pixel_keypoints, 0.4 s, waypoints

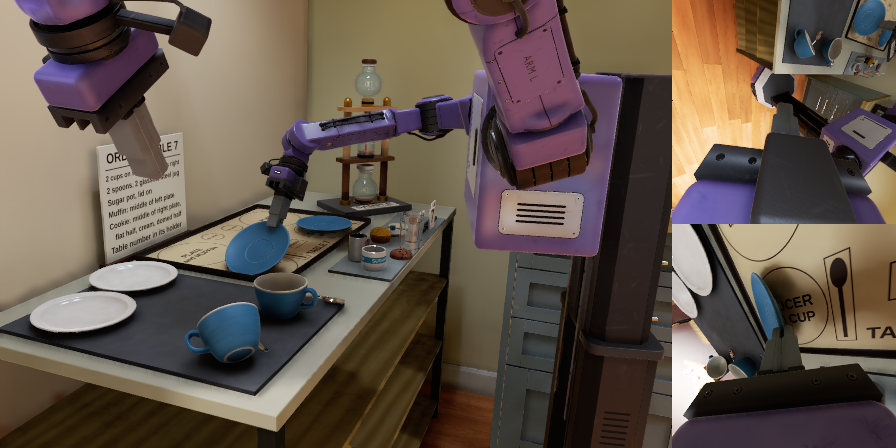R -141 -2 1386, -28 94 -18, 45 30 84, 4. L -175 -57 558, 13 68 72, 36 -71 61, 0. Base. Camera 464, 2 -96 -26

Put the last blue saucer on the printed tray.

R461456526444525528447527524 L259235500320395503305419498 B500500500
